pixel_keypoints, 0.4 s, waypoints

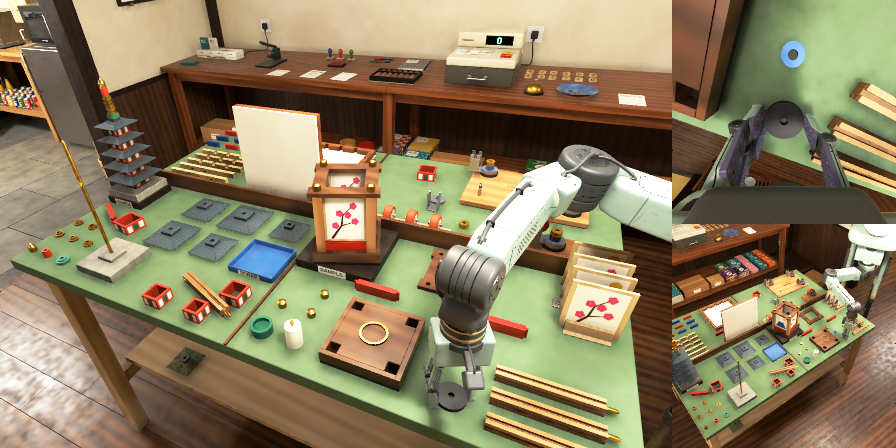R 189 272 693, 5 83 56, 100 -4 -4, 49. Base. Camera 642, -5 -83 -56

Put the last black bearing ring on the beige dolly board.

R631611440601696446642694446 B500500500
